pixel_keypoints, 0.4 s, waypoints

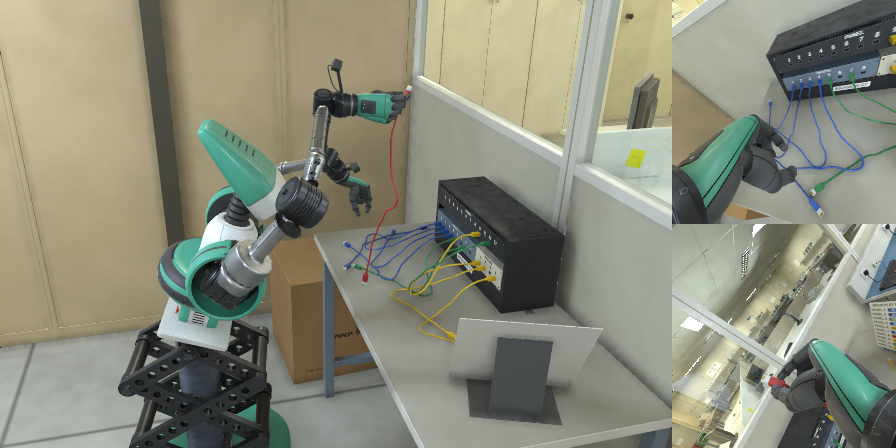R 179 -338 1667, 72 -27 64, 69 34 -64, 2, tips 18 34 124, 17 56 126, 7 45 62, -10 43 56, -22 42 51. L 88 -44 2085, 15 96 25, -72 28 -64, 14, tips 15 -27 124, 15 -68 126, 6 -43 74, -10 -40 66, -21 -39 59. Base. Camera 1776, 0 -91 -41

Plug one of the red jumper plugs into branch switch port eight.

R535319500564309498568310501t503523491i503477489m500499501r500500500l500500500 L520427500523481502528478499t500500500i500500500m500500500r500500500l500500500 B509505544
